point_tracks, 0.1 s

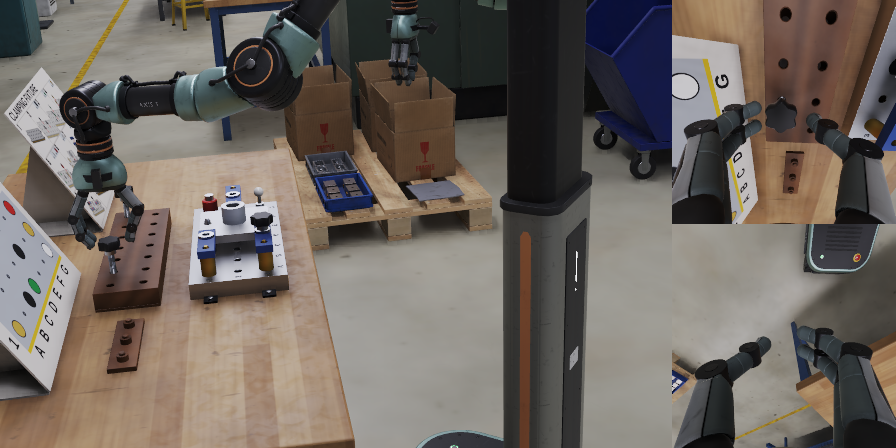R 167 -344 2267, 7 93 36, -47 35 -81, 28, tips 0 -23 145, 12 22 146, -12 22 146. L -393 20 1688, 7 92 38, 99 -10 8, 50, tips 0 34 145, 12 -33 147, -12 -33 147. Base. Camera 692, -6 -93 -37
0: (404.4, 23.9, 2.223)
1: (410.6, 73.2, 2.287)
2: (402.2, 78.0, 2.247)
3: (0.000, -0.023, 0.145)
4: (0.012, 0.022, 0.146)
5: (-0.012, 0.022, 0.146)
10: (97.8, 169.5, 1.642)
11: (129.0, 232.7, 1.690)
12: (88.5, 236.8, 1.685)
13: (0.000, 0.034, 0.145)
14: (0.012, -0.033, 0.147)
15: (-0.012, -0.033, 0.147)
base: (0.000, 0.000, 0.000)

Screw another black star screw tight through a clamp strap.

0: (404.7, 23.8, 2.223)
1: (410.9, 73.1, 2.286)
2: (402.5, 77.9, 2.247)
5: (-0.012, 0.023, 0.146)
10: (99.4, 174.4, 1.646)
11: (130.0, 237.5, 1.694)
12: (89.5, 241.4, 1.688)
13: (0.000, 0.034, 0.146)
